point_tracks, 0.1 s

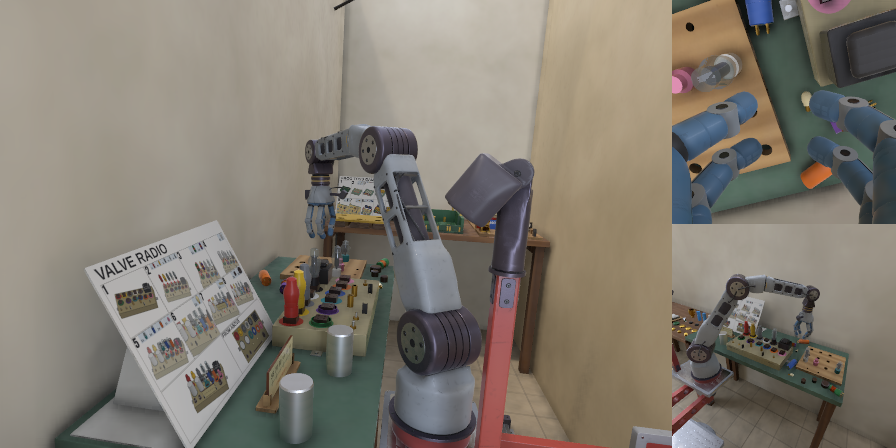R -46 27 1363, 1 99 14, -42 13 -90, 34, tips 19 -25 147, 18 25 146, -18 25 147, -18 -25 147. Base. Camera 426, 4 -98 -18
0: (319.8, 193.7, 1.346)
1: (324.1, 230.3, 1.388)
2: (316.4, 232.9, 1.339)
3: (0.019, -0.025, 0.147)
4: (0.018, 0.025, 0.146)
5: (-0.018, 0.025, 0.147)
6: (-0.018, -0.025, 0.147)
base: (0.000, 0.000, 0.000)

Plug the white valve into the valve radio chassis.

0: (330.5, 196.1, 1.395)
1: (333.0, 231.2, 1.440)
2: (325.9, 233.9, 1.391)
4: (0.018, 0.026, 0.146)
